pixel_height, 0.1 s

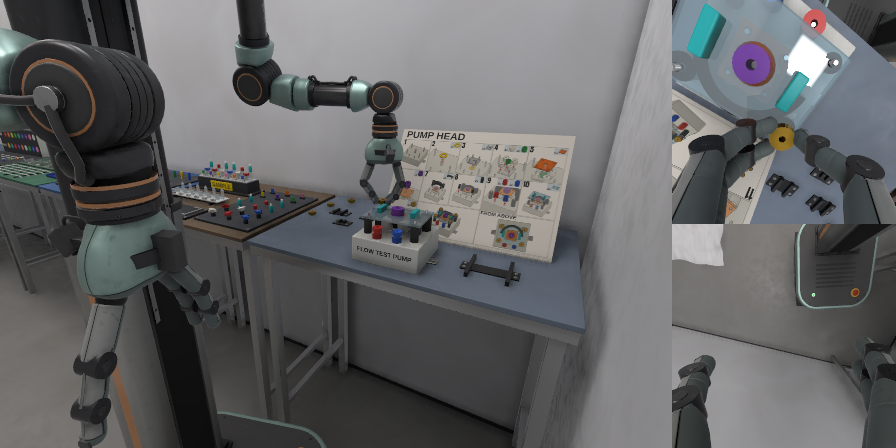R -172 237 271, 0 100 0, 23 0 97, 126, tips 0 -75 146, 12 74 147, -12 74 147. L 110 251 841, -1 100 0, -100 -1 0, 14, tips 0 16 145, 12 -14 146, -12 -16 146. Base. Camera 374, -1 35 94, 100 2 0

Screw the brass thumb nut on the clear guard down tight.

R158358138500500500500 L381197124500556500486t500493497i500504499m500505499 B500500500
